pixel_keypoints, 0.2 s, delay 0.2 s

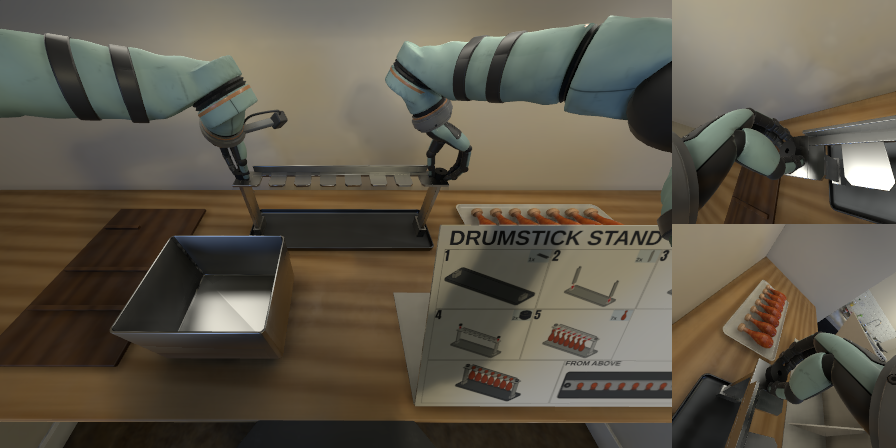R 221 -107 474, 0 68 73, 96 21 -19, 18, tips 11 24 104, 20 56 105, 5 53 105. L -203 -109 475, -1 68 73, 63 57 -53, 18, tips 17 -23 104, 21 -54 106, 5 -54 105. Base. Head 0 38. Camera 1342, 0 -68 -73

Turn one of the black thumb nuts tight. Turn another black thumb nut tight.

R626335500597420501608424499t509526490i498488496m499489495 L381334499404426506403418493t489475489i498514495m500510495 B500500500
